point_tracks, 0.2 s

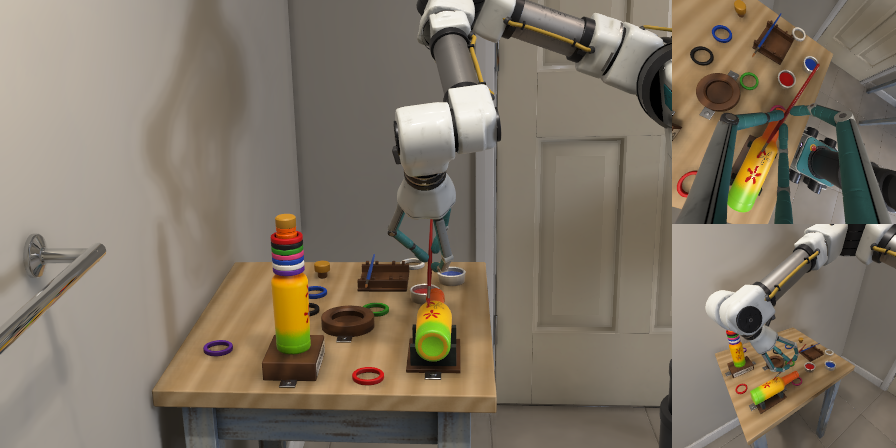R 149 52 1501, 11 59 80, 99 -1 -13, 15, tips 0 -6 199, 16 8 199, -16 8 199. Camera 636, -5 -95 -30
0: (426.2, 209.9, 1.405)
1: (417.7, 255.6, 1.503)
2: (439.7, 255.5, 1.499)
3: (0.000, -0.006, 0.199)
4: (0.016, 0.008, 0.199)
5: (-0.016, 0.008, 0.199)

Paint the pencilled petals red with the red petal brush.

0: (428.0, 210.4, 1.406)
1: (424.1, 256.0, 1.503)
2: (436.7, 256.0, 1.500)
3: (0.000, 0.005, 0.195)
4: (0.015, 0.000, 0.197)
5: (-0.016, 0.001, 0.197)
